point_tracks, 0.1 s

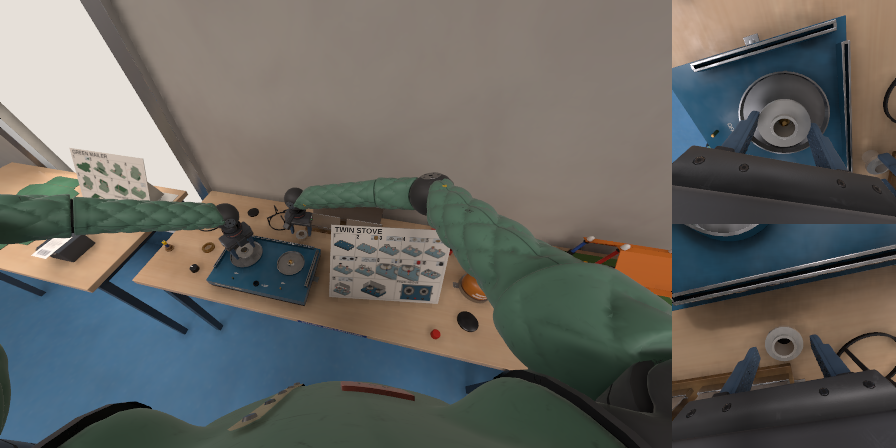R -161 37 1037, -1 66 76, -98 -14 11, 70. L -377 108 924, 0 65 76, 64 -58 49, 67. Base. Head -4 49. Camera 858, 0 -65 -76
0: (297.1, 213.2, 0.947)
1: (309.7, 232.4, 1.032)
2: (290.9, 229.7, 1.042)
10: (233.4, 231.2, 0.832)
11: (252.2, 242.6, 0.945)
12: (234.4, 256.2, 0.902)
base: (0.000, 0.000, 0.000)
head: (-0.068, 0.848)

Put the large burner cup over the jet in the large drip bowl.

0: (297.5, 215.6, 0.958)
1: (310.0, 234.4, 1.044)
2: (291.3, 231.6, 1.054)
10: (233.4, 231.1, 0.832)
11: (251.3, 243.3, 0.943)
12: (235.4, 255.3, 0.905)
